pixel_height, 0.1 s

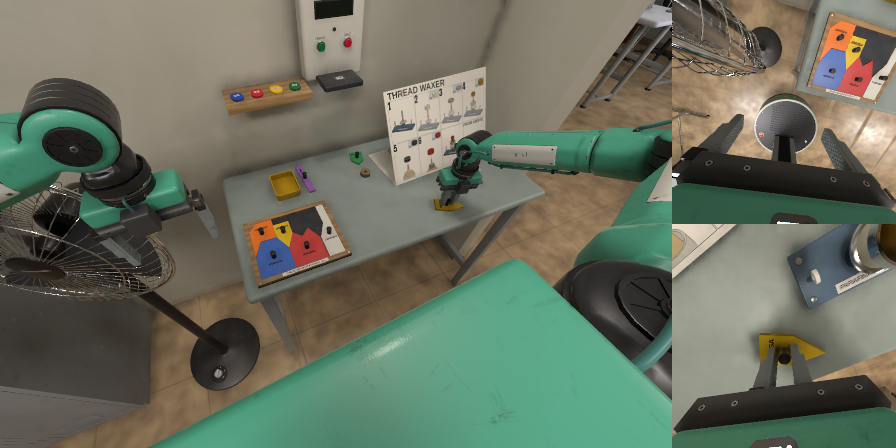R 361 631 589, -1 100 1, 99 1 10, 19. L -261 358 241, 0 100 0, 90 0 44, 110. Camera 655, 0 79 62, 100 0 0

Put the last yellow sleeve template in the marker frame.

R447200023500500500481 L174242297500500500500
